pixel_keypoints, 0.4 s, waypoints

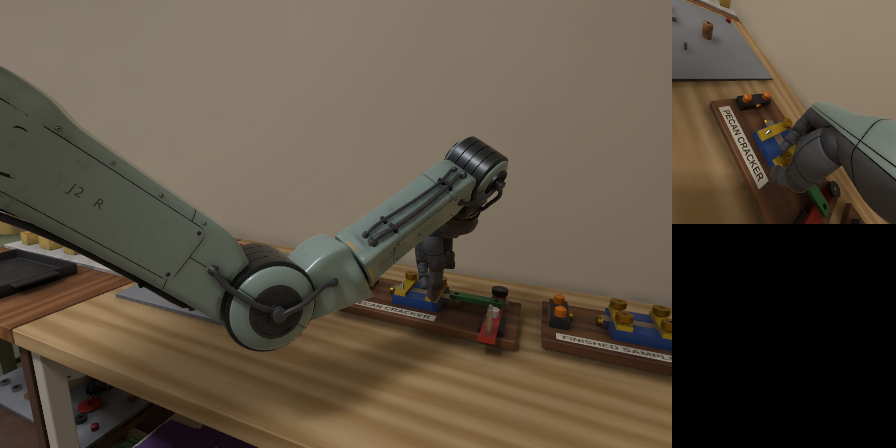R 172 114 744, 1 97 24, -5 -24 97, 15, tips 20 32 148, 20 80 150, 8 52 89, -13 48 80. Base. Camera 362, 0 -97 -24

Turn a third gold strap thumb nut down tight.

R603492533602590528596578534t500500501i500501500m500500500r500500500 B500500500
